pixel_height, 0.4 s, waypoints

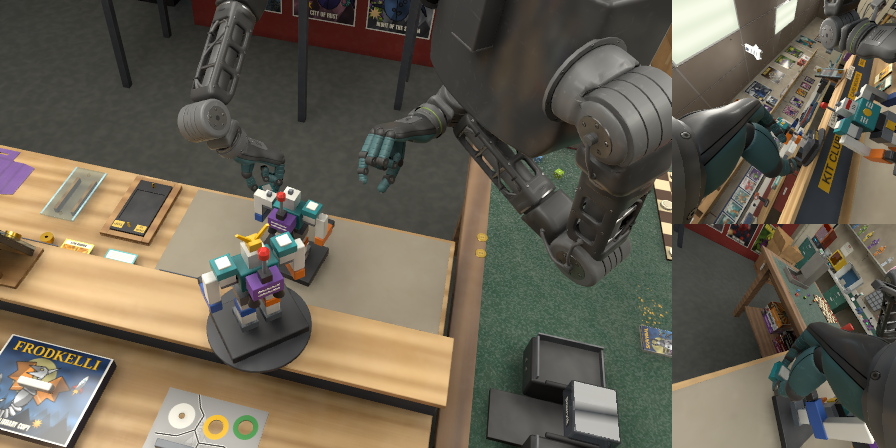R -95 890 876, 9 98 -17, 91 -1 42, 13, tips 15 27 124, 15 66 125, 7 45 63, -10 42 56. L 106 721 738, -32 63 -70, 74 63 23, 19, tips 15 -23 124, 15 -70 125, 6 -44 74, -10 -40 66. Base. Camera 979, 4 75 66, 100 -6 0

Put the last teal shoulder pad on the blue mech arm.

R265159195500478501487t502515496i502485496m500500500r500500500 L373180258500500500499t500499500i500500500m500500500r500500500 B500500500
